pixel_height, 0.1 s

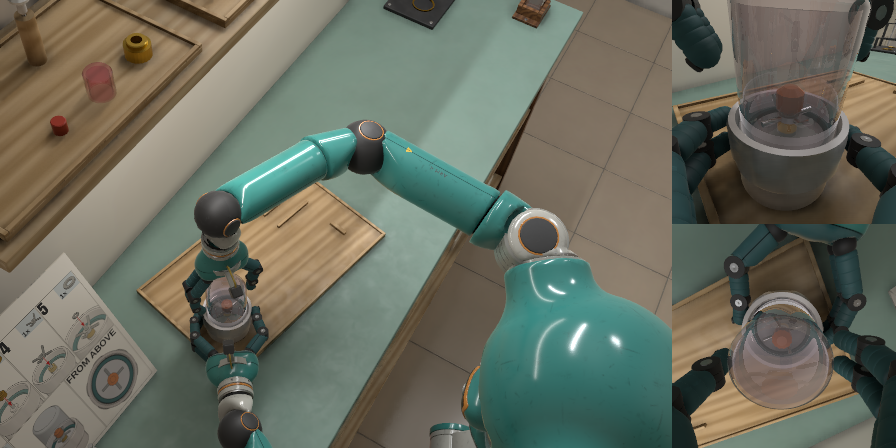R -92 1199 676, 1 100 -2, -89 0 -45, 80, tips 0 -49 146, 12 48 147, -12 48 147. L -90 1268 666, -18 16 97, 98 -1 18, 84, tips 0 54 145, 12 -48 147, -12 -48 147. Base. Camera 1321, 7 82 57, 100 -9 0

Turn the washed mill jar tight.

R224293122500457501501t500500500i500500500m500501500 L225316052500500500486t500471498i500521498m500523498 B500500500
